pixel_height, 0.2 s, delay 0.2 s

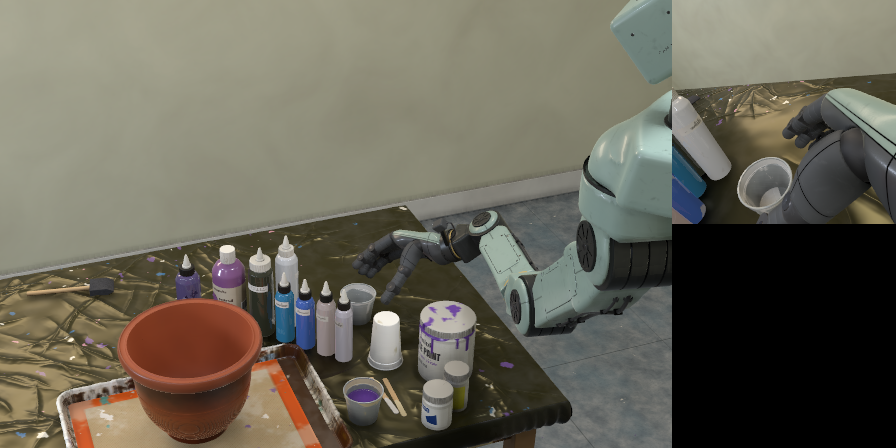R 78 1256 1878, -70 65 -30, -39 0 92, 108, tips 19 -7 149, 28 119 150, 5 119 150, -16 120 146. Camera 1344, 0 51 86, 100 0 0

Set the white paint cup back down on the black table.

R395251153500500500503t500499500i500501500m500502500r500502500
